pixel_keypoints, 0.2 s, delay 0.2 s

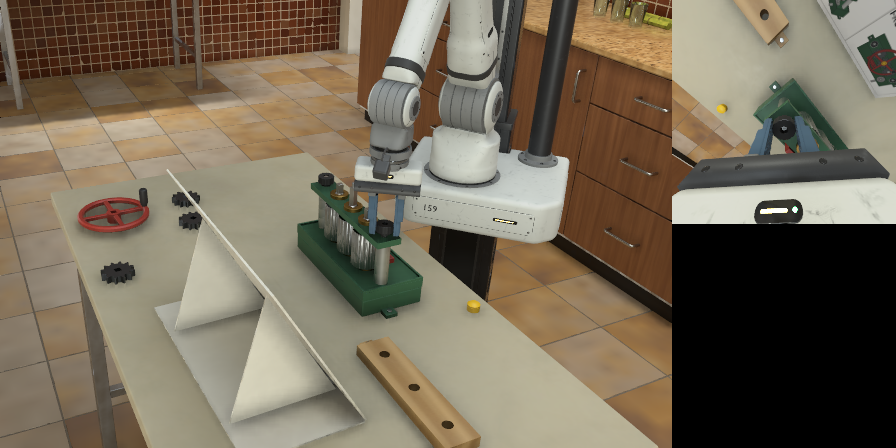R 85 5 1317, -4 88 47, -99 -10 11, 31. Base. Camera 776, 4 -88 -47

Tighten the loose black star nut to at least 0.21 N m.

R552407499565504499530499500 B500500500
